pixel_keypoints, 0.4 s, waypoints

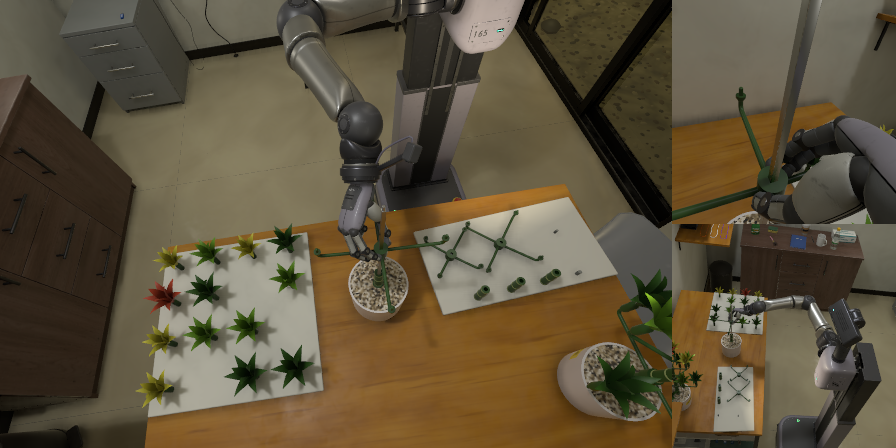R 73 41 563, 53 71 47, -66 69 -30, 19, tips 12 23 104, 20 53 105, 5 54 105, -9 36 47. Base. Camera 807, -9 -47 -88

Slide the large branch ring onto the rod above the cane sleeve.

R508495641544556623537569633t502507499i499496499m500497499r500500500
